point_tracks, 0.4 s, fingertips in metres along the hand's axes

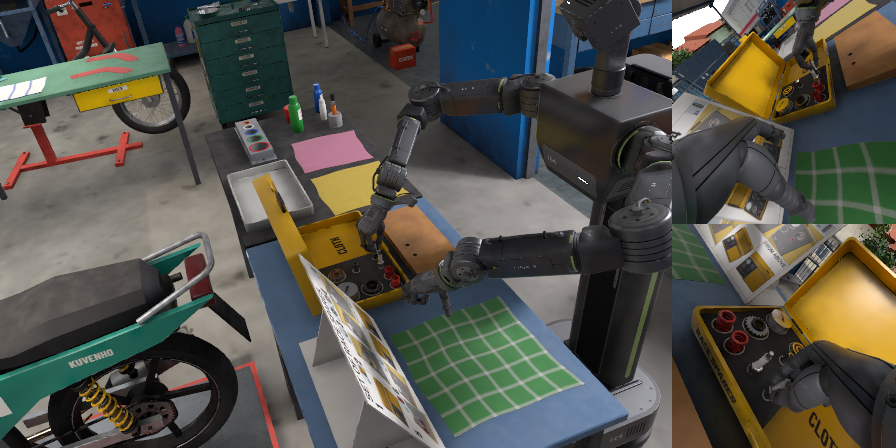R 106 66 1520, 12 82 55, -75 44 -49, 3, tips 13 31 105, 20 47 106, 5 47 106, -9 35 50, -19 34 45. L 204 178 1225, 9 81 58, 81 28 -52, 81, tips 13 9 104, 20 -88 105, 6 -88 105, -8 -34 56, -18 -33 51. Base. Camera 993, -12 -81 -57
0: (369.9, 210.4, 1.454)
1: (376.8, 245.1, 1.526)
2: (370.6, 249.1, 1.514)
3 thumb: (0.013, 0.031, 0.105)
4 index: (0.020, 0.047, 0.106)
5 middle: (0.005, 0.047, 0.106)
6 ring: (-0.009, 0.035, 0.050)
7 little: (-0.019, 0.034, 0.045)
10: (427.8, 261.9, 1.155)
11: (448.4, 312.1, 1.199)
12: (407.6, 295.9, 1.251)
13 thumb: (0.013, 0.009, 0.104)
14 index: (0.020, -0.088, 0.105)
15 middle: (0.006, -0.088, 0.105)
16 ring: (-0.008, -0.034, 0.056)
17 little: (-0.018, -0.033, 0.051)
base: (0.000, 0.000, 0.000)

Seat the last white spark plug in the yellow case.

0: (370.1, 211.5, 1.456)
1: (376.5, 246.4, 1.528)
2: (371.2, 249.8, 1.518)
3 thumb: (0.013, 0.036, 0.103)
4 index: (0.019, 0.044, 0.105)
5 middle: (0.005, 0.044, 0.105)
7 little: (-0.018, 0.034, 0.045)
10: (427.7, 261.9, 1.155)
11: (448.4, 312.1, 1.199)
12: (407.6, 295.9, 1.251)
14 index: (0.020, -0.087, 0.105)
